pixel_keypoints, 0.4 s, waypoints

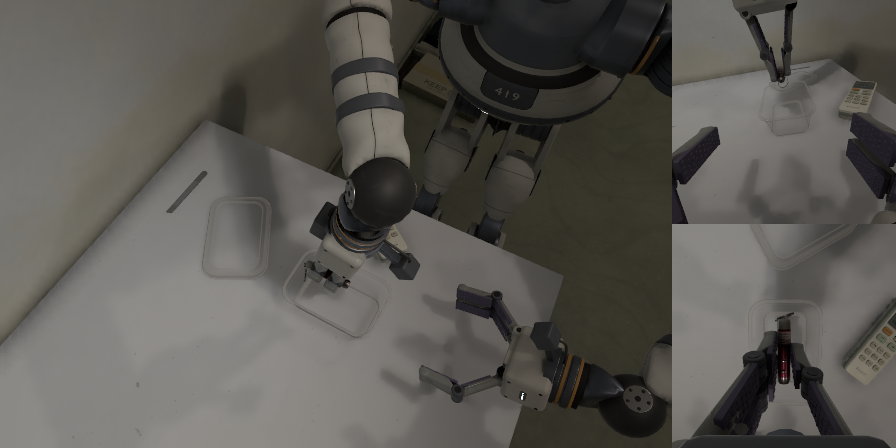R -9 64 709, -23 41 88, 48 -74 47, 13. L 138 144 685, -86 -27 43, 50 -64 59, 120. Camera 743, 2 -53 -85

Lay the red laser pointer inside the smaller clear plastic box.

R522550562497602558503586548 L693712500
